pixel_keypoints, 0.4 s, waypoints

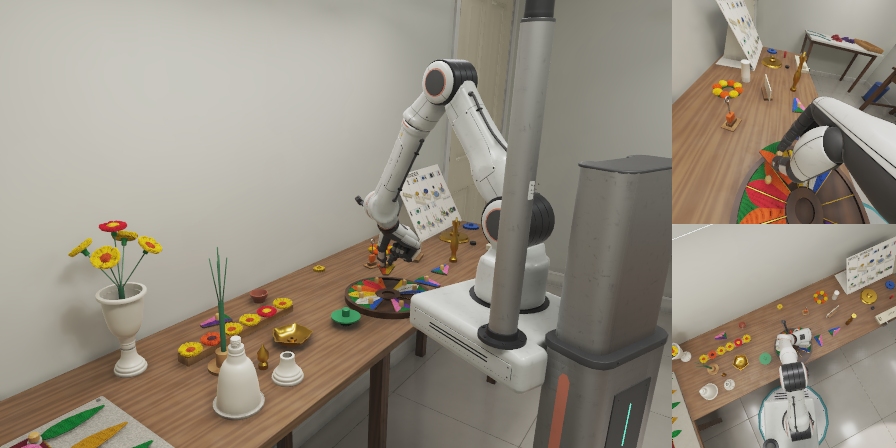R 172 125 1660, -22 80 55, 83 -15 54, 2, tips 21 49 177, 23 79 178, 9 64 90, -15 61 80, -31 60 72. Base. Camera 681, 1 -96 -29

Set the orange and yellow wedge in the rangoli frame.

R565522496554565498557564494t501506499i500495499m500499500r500500500l501500500 B500500500
